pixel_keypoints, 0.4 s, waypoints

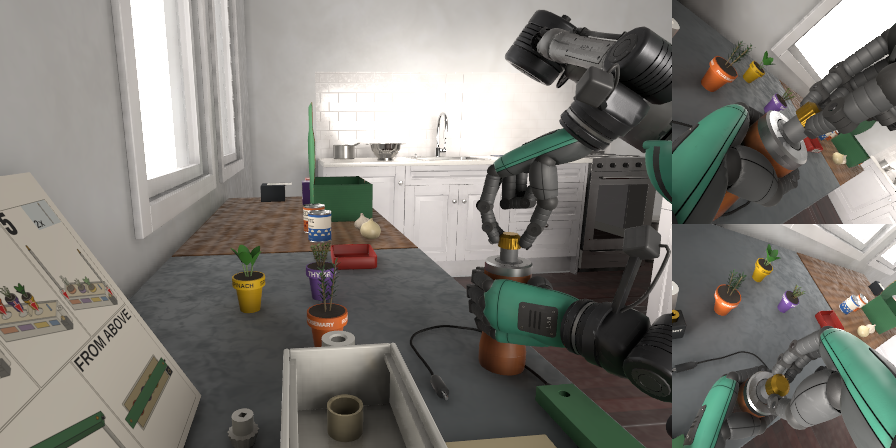R 218 13 542, -4 97 24, -71 -20 67, 20, tips 15 30 124, 24 65 126, 6 65 125, -10 41 64, -21 39 58. L 222 73 598, 11 -16 98, 99 1 -11, 9, tips 16 -33 122, 21 -61 124, 4 -53 123, -12 -59 122, -26 -64 108. Base. Camera 299, -1 -98 -20

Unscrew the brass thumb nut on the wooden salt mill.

R686367513682514529663513478t501510497i499494498m500495498r500500495l501500497 L686627502667580503652579501t499484495i500505499m500500500r500499500l499502500 B500500500
